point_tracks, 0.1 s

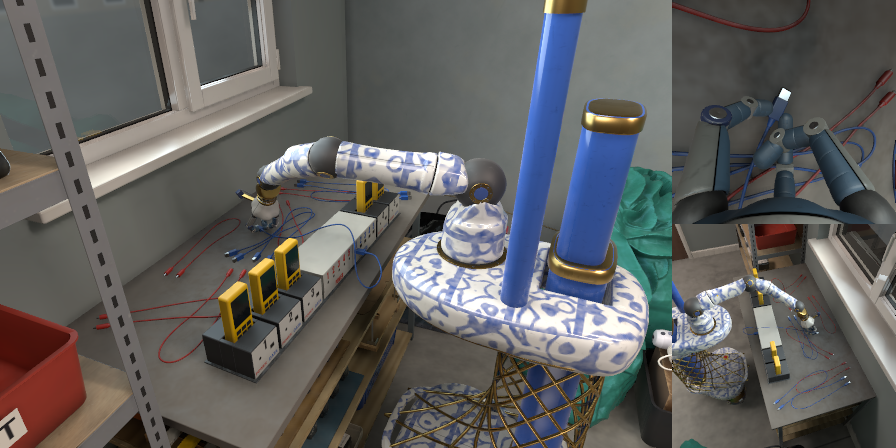R -243 6 1561, -20 56 80, 77 -42 49, 17, tips 0 -23 142, -18 -10 95, -4 4 145. Base. Camera 1501, -4 -88 -47
0: (264.9, 203.4, 1.464)
1: (257.2, 227.3, 1.552)
2: (266.5, 222.6, 1.570)
3: (0.000, -0.023, 0.142)
4: (-0.018, -0.010, 0.095)
5: (-0.004, 0.004, 0.145)
base: (0.000, 0.000, 0.000)

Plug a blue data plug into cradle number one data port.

0: (264.9, 203.5, 1.465)
1: (259.4, 226.3, 1.556)
2: (264.5, 223.8, 1.566)
3: (0.000, -0.001, 0.138)
5: (-0.004, 0.001, 0.144)
